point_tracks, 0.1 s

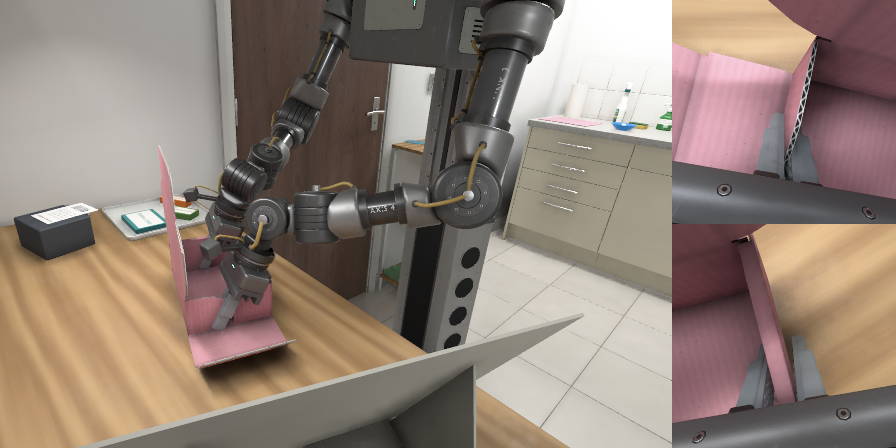R -294 82 895, -48 84 25, -40 -46 79, 17. L -205 171 707, -47 87 15, -46 -38 80, 3. Base. Camera 468, 6 -92 -40
0: (226.0, 214.1, 0.866)
1: (204.8, 263.9, 0.881)
2: (202.6, 255.2, 0.910)
10: (248.4, 261.7, 0.689)
11: (217.2, 316.2, 0.716)
12: (220.1, 323.6, 0.698)
base: (0.000, 0.000, 0.000)

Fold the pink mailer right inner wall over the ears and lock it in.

0: (226.2, 221.9, 0.874)
1: (203.6, 270.3, 0.888)
2: (201.5, 261.9, 0.915)
10: (248.9, 268.4, 0.693)
11: (218.7, 323.0, 0.719)
12: (221.2, 329.7, 0.703)
